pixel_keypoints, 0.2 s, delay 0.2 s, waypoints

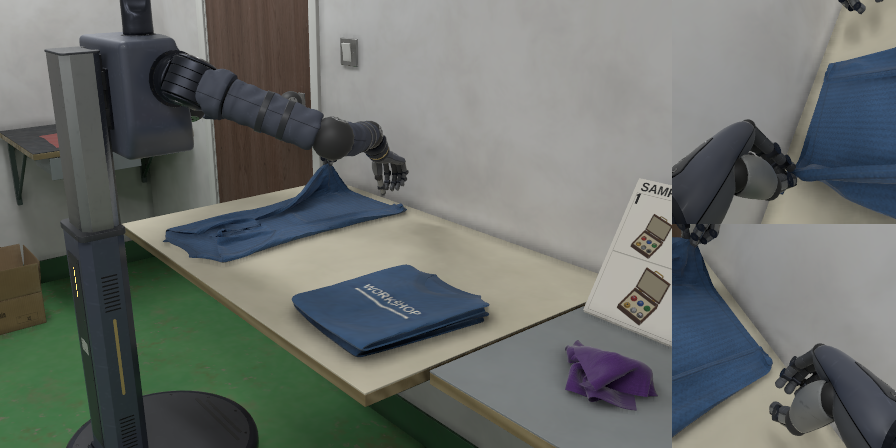R 140 -101 2090, 9 90 43, 49 -42 77, 18, tips 15 30 124, 21 63 125, 4 63 125, -13 64 122, -27 65 109. L -22 -201 2389, 9 92 37, -99 4 14, 0, tips 15 -37 126, 21 -51 126, 4 -51 126, -13 -47 122, -28 -49 110. Base. Camera 1489, -2 -95 -32

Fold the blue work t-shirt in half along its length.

R546385500545450498552440502t500500500i500500500m500500500r500500500l499500500 L493346493495402494501401493t502475490i499513495m501506497r500499500l500500500 B501500500
